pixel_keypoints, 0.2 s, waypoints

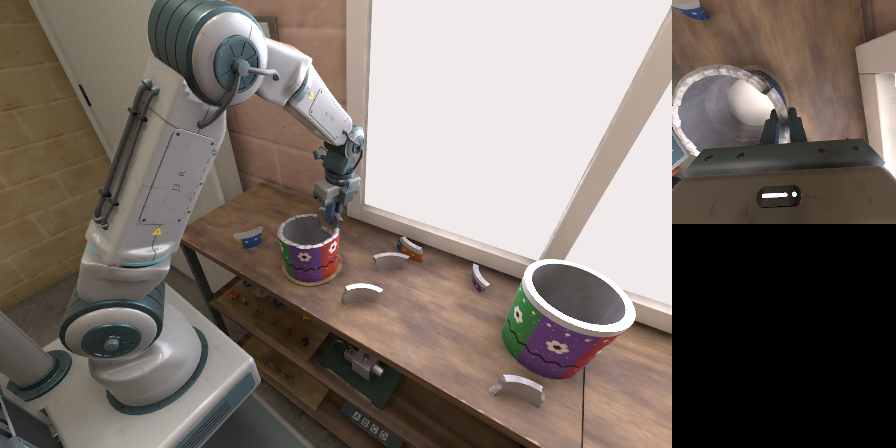R -8 -16 793, -11 75 65, 75 -36 55, 13. Camera 579, -2 -80 -60

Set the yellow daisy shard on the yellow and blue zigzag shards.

R499434499491494503498490495
